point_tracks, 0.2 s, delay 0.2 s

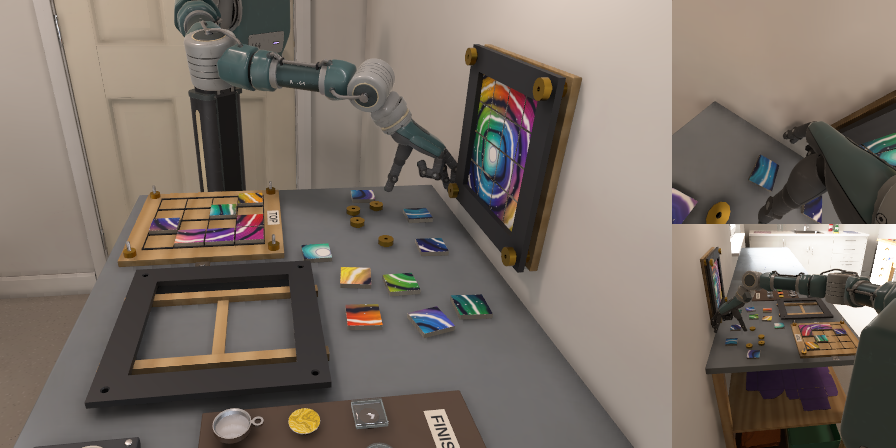R 161 -74 990, -1 89 46, 100 -2 7, 96, tips 15 -12 123, 24 105 125, 6 107 125, -10 40 66, -21 39 59. Base. Camera 452, 2 -89 -46
0: (424.1, 123.8, 0.935)
1: (388.7, 185.1, 0.986)
2: (447.8, 184.0, 0.994)
3: (0.015, -0.012, 0.123)
4: (0.024, 0.105, 0.125)
5: (0.006, 0.107, 0.125)
6: (-0.010, 0.040, 0.066)
7: (-0.021, 0.039, 0.059)
base: (0.000, 0.000, 0.000)

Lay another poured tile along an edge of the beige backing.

0: (424.1, 129.4, 0.940)
1: (389.9, 190.2, 0.990)
2: (446.5, 188.7, 1.000)
3: (0.015, -0.006, 0.124)
4: (0.024, 0.098, 0.126)
5: (0.006, 0.100, 0.125)
